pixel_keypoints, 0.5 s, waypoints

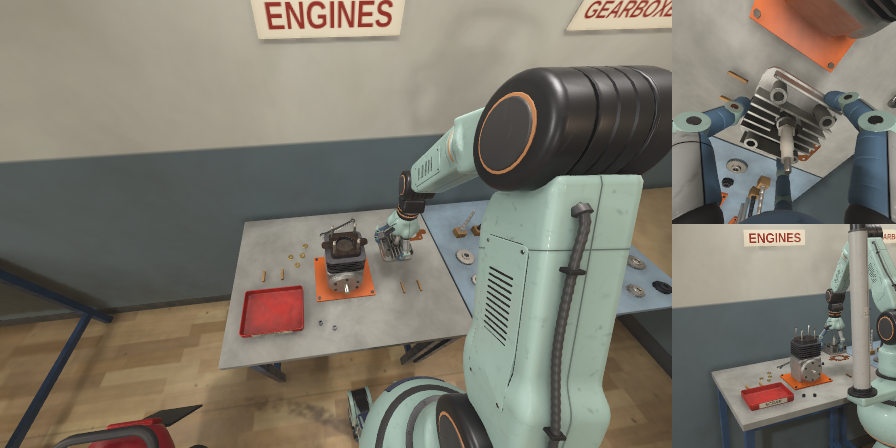R 198 68 741, 0 65 76, -12 -75 65, 96, tips 0 -49 146, 52 28 147, -53 28 147. Base. Head -8 50. Camera 744, 0 -64 -77

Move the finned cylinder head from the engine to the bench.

R562519591559567592552531572t500521496i450482486m549483487
